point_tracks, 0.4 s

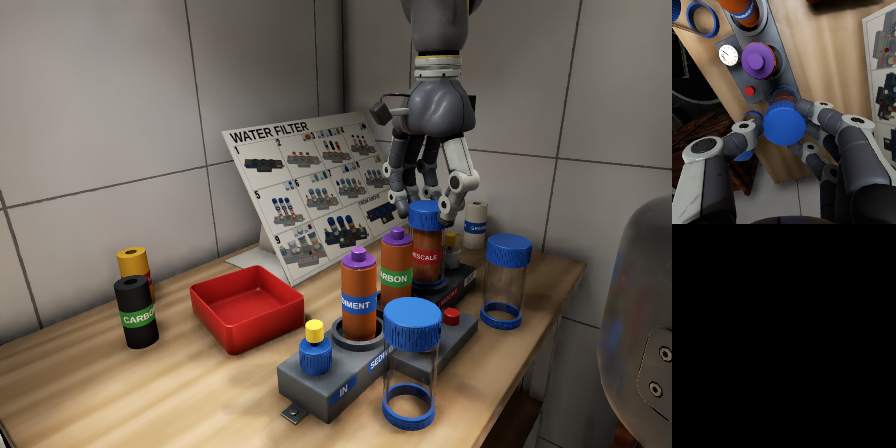R 139 -29 623, 3 94 35, -43 -30 85, 51, tips 0 -37 175, 30 23 178, 0 37 178, -30 16 177. Camera 1081, -3 -94 -34
0: (433.8, 120.2, 0.582)
1: (444.8, 210.0, 0.593)
2: (415.2, 197.3, 0.653)
3: (0.000, -0.037, 0.175)
4: (0.030, 0.023, 0.178)
5: (0.000, 0.037, 0.178)
6: (-0.030, 0.016, 0.177)

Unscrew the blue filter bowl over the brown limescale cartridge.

0: (432.6, 119.4, 0.581)
1: (447.7, 204.1, 0.614)
2: (408.8, 201.7, 0.629)
3: (0.000, -0.006, 0.164)
4: (0.030, 0.002, 0.170)
5: (0.000, 0.018, 0.173)
6: (-0.030, 0.005, 0.172)
